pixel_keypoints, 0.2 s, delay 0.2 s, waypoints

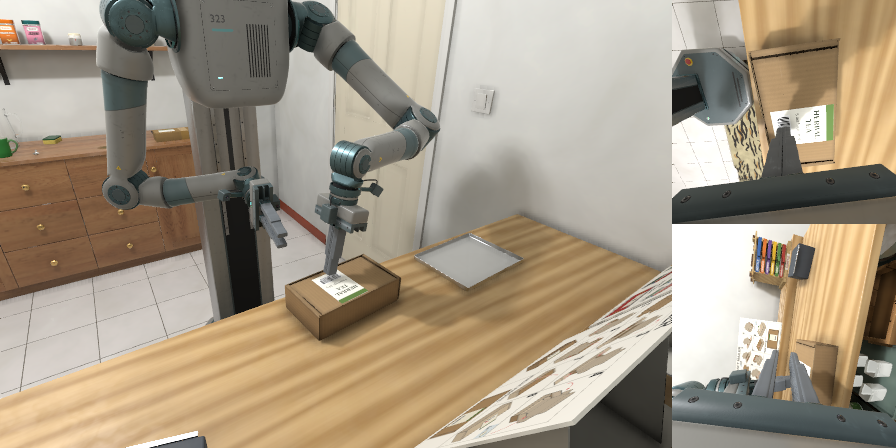R -129 32 855, 46 58 -67, -12 79 60, 20. L -13 104 859, -17 93 34, 62 37 -69, 0. Base. Camera 567, 2 -89 -45

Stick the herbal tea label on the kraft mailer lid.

R427477501444509501444529500 L513436527511513514498502537 B500500500
